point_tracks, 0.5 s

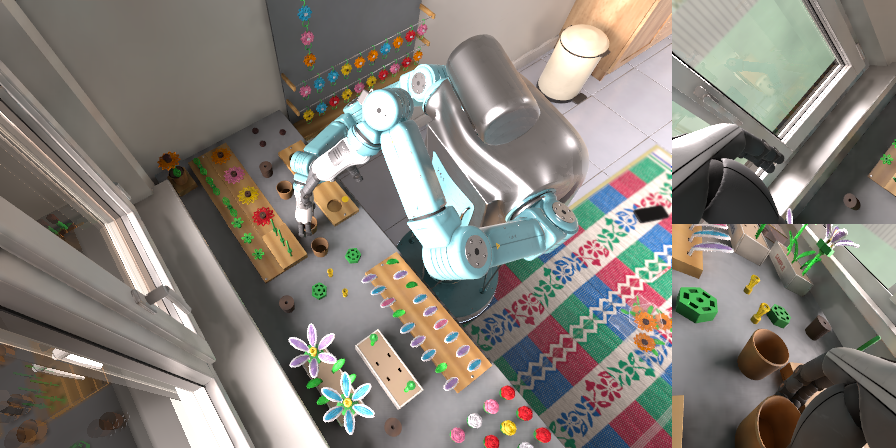R -90 4 1373, 4 47 88, -19 87 -45, 49, tips 15 10 125, 24 73 126, 7 75 126. L -6 -74 860, 4 47 88, 91 -39 17, 96, tips 15 12 123, 21 -106 124, 4 -106 125. Base. Camera 1248, -3 -47 -88
0: (304.0, 205.7, 1.267)
1: (310.0, 215.1, 1.388)
2: (305.4, 233.3, 1.357)
3: (0.015, 0.010, 0.125)
4: (0.024, 0.073, 0.126)
5: (0.007, 0.075, 0.126)
10: (329.4, 151.0, 0.754)
11: (357.3, 176.7, 0.870)
12: (306.3, 197.6, 0.850)
13: (0.015, 0.012, 0.123)
14: (0.021, -0.106, 0.124)
15: (0.004, -0.106, 0.125)
base: (0.000, 0.000, 0.000)

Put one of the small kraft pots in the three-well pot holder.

0: (303.6, 202.1, 1.249)
1: (309.2, 214.2, 1.367)
2: (305.7, 228.0, 1.343)
3: (0.015, 0.020, 0.124)
4: (0.024, 0.070, 0.125)
5: (0.006, 0.070, 0.125)
10: (329.5, 150.9, 0.754)
11: (357.4, 176.6, 0.870)
12: (306.4, 197.5, 0.850)
